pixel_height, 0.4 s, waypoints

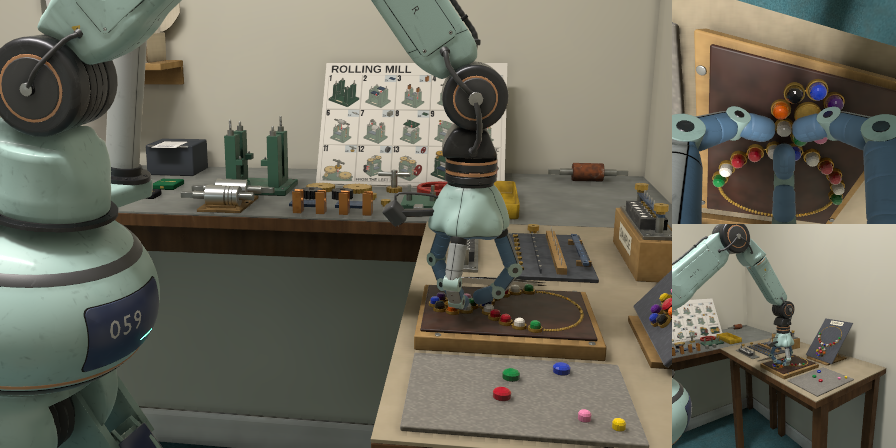R 155 340 919, -1 100 0, 44 0 90, 17, tips 0 -17 133, 14 8 133, -14 8 133. Camera 367, 0 25 97, 100 1 0

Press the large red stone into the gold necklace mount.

R491341039500504500508t500496500i504502500m496502500
